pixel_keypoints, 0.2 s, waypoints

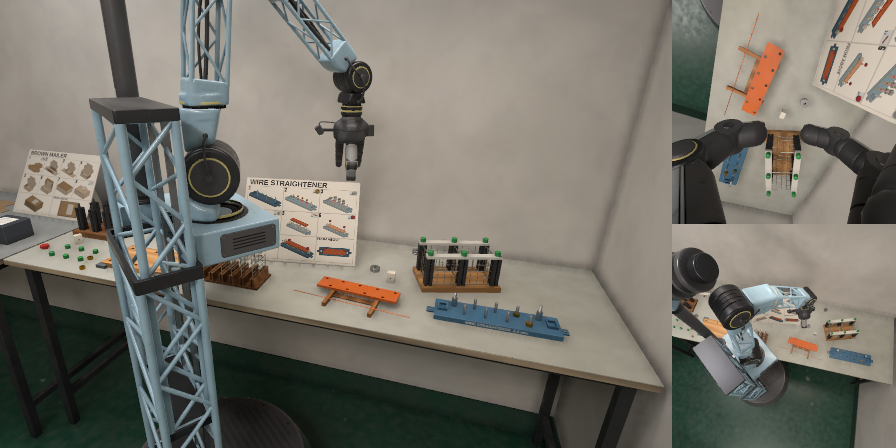R 41 -139 1197, -1 93 36, -2 -36 93, 34, tips 0 -30 158, 30 124 157, 0 28 160, -30 124 157. Base. Camera 653, 2 -93 -36

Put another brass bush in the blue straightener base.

R508366507508431503507423510t500500500i500500500m500499500r500500500 B500500500
